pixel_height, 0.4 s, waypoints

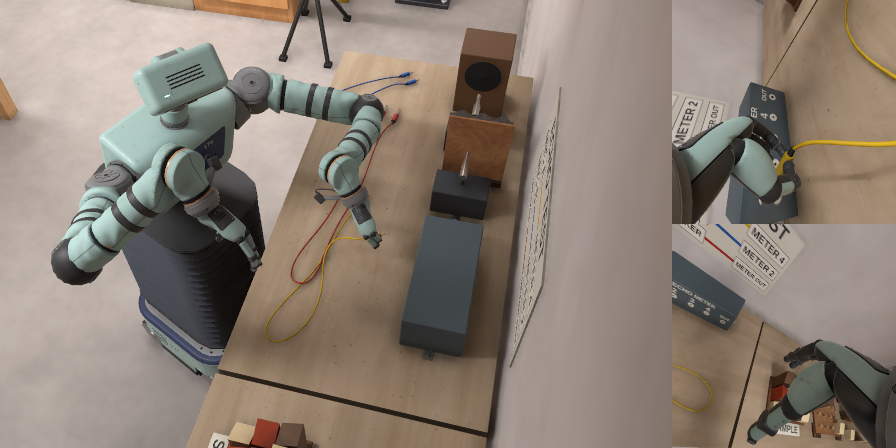R -213 1042 751, 0 100 0, 78 0 -63, 81, tips 13 -10 103, 18 89 104, 3 90 105. L 60 1309 968, 37 92 12, -32 1 95, 2, tips 15 -27 90, 15 -47 92, 6 -38 53. Base. Camera 1387, -2 79 61, 100 3 0

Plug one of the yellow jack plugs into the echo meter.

R237249345 L372267077500535501498t501493497i502507496m500500500 B500500500
